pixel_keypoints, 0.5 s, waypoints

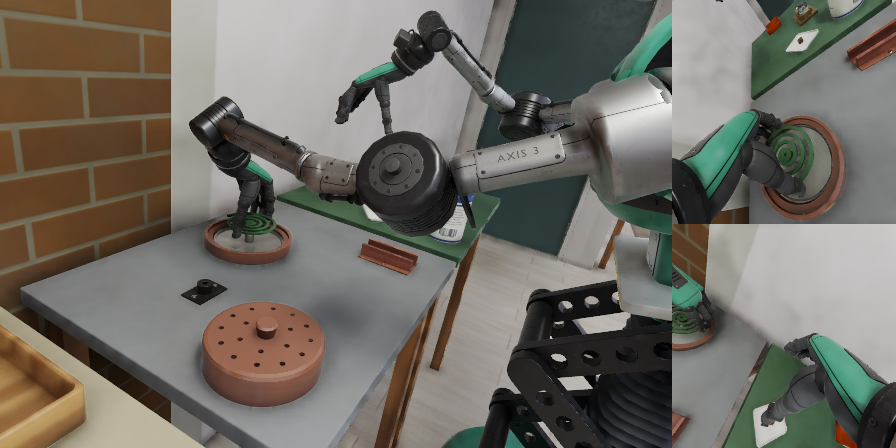R 59 -213 907, -15 92 37, -85 -31 42, 96, tips 15 -12 123, 21 106 124, 4 106 125, -13 107 122, -28 104 102. L -157 -4 803, -15 91 38, -35 32 -88, 92, tips 15 6 125, 21 -100 125, 4 -101 126, -13 -97 121, -27 -97 106. Camera 372, 15 -91 -38

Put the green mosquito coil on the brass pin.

R537261500 L421410505402514513429489497t500492502i500504501m500502500r500501500l500500500
